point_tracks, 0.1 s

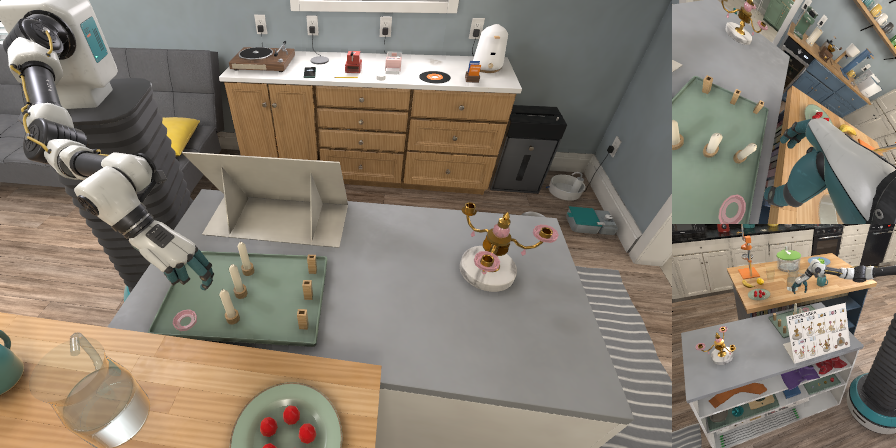R -302 106 787, 2 74 67, 92 24 -30, 69, tips 15 5 125, 24 88 125, 6 89 125, -10 40 66, -21 39 59. Base. Camera 798, -3 -74 -68
0: (169.8, 232.3, 0.707)
1: (171.0, 268.6, 0.801)
2: (205.9, 280.7, 0.774)
3: (0.015, 0.005, 0.125)
4: (0.024, 0.088, 0.125)
5: (0.006, 0.089, 0.125)
6: (-0.010, 0.040, 0.066)
7: (-0.021, 0.039, 0.059)
base: (0.000, 0.000, 0.000)

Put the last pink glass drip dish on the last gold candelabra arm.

0: (170.0, 231.7, 0.707)
1: (171.1, 268.1, 0.801)
2: (205.9, 280.2, 0.775)
3: (0.016, 0.005, 0.125)
4: (0.024, 0.089, 0.125)
7: (-0.021, 0.040, 0.058)
base: (-0.012, -0.020, 0.004)
